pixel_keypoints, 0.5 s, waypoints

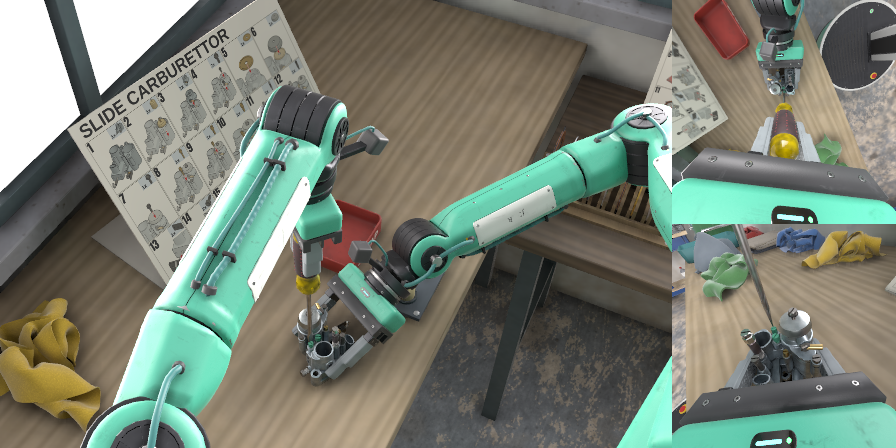R -26 179 1206, -72 70 2, -58 -61 54, 75. L -37 36 1019, -2 66 75, 38 70 -60, 31. Base. Camera 1053, -1 -65 -76

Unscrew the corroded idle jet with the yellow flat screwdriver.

R541598500498716502465655498 L468446500463552512474537492 B500500500
